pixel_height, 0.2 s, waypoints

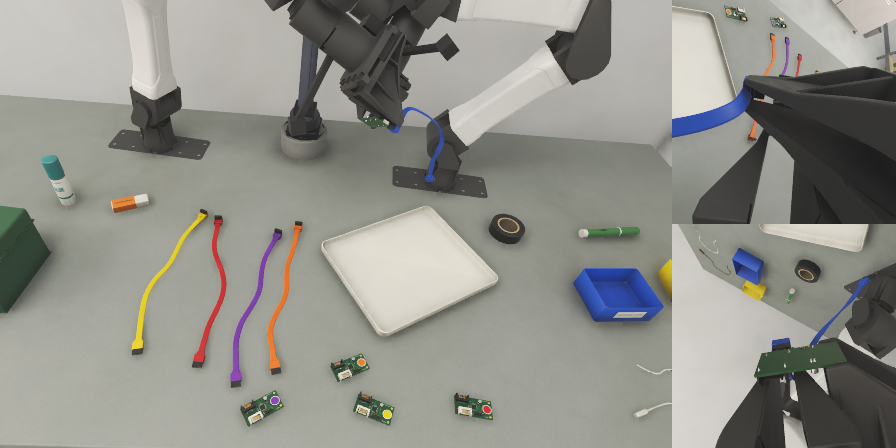R 114 335 553, 84 55 -7, -31 57 76, 13. L 82 346 575, -42 57 -70, -83 -55 4, 24. Camera 570, 6 71 70, 100 -9 0

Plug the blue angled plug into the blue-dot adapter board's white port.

R392118236500500500495 L369116223500500500495
